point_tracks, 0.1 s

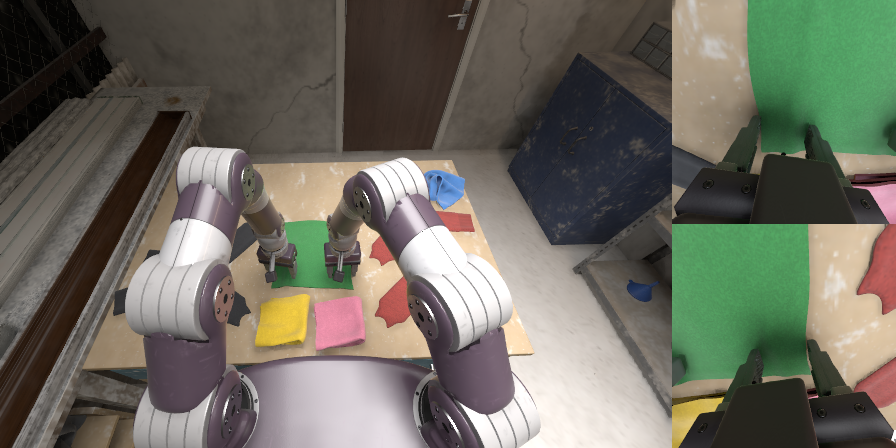R 17 140 849, 0 62 78, 100 -6 4, 58. L -157 140 852, 1 61 79, 99 13 -11, 58. Base. Head 0 52. Camera 1602, 0 -62 -79
0: (341.4, 247.9, 0.755)
1: (327.5, 271.4, 0.847)
2: (353.9, 269.6, 0.851)
10: (274.9, 248.0, 0.757)
11: (294.7, 272.1, 0.848)
12: (269.2, 268.3, 0.856)
base: (0.000, 0.000, 0.000)
head: (-0.001, 0.906)

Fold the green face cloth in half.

0: (341.6, 245.6, 0.749)
1: (325.6, 270.1, 0.840)
2: (356.3, 267.3, 0.845)
10: (273.8, 245.8, 0.751)
11: (295.7, 271.0, 0.840)
12: (266.4, 265.7, 0.851)
